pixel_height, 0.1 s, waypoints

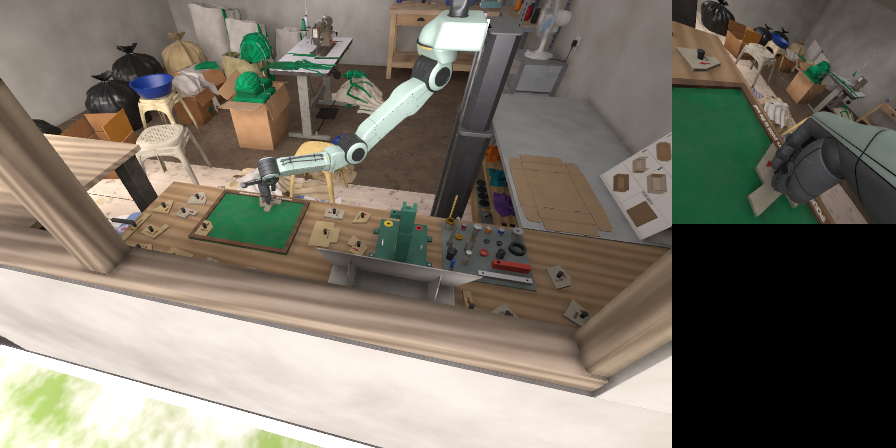R -319 851 1027, -3 100 0, -31 -1 95, 5, tips 20 41 148, 32 64 150, 8 66 149, -13 51 70. Base. Camera 886, -2 70 71, 100 2 0

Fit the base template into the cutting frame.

R266198035500500500495t500504500i499497499m500498499r500500500 B499500500
